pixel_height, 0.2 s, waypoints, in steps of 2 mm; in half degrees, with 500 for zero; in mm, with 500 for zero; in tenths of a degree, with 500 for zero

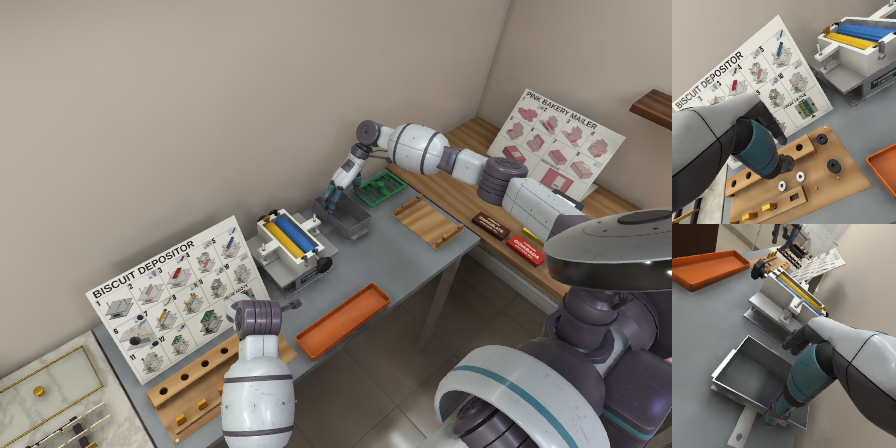R 70 1093 1146, -4 100 5, -75 1 -66, 114, tips 21 -9 153, 34 125 155, 9 125 155. L -190 1061 609, 0 100 0, 65 0 -76, 11, tips 21 -36 153, 23 -80 155, 9 -54 93. Base. Camera 2052, 3 73 68, 100 -4 0

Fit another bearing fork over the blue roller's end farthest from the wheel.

R342199480500500500499t500501501i500500500m500500500 L235349487500500500500t500500500i500500500m500500500 B500500500
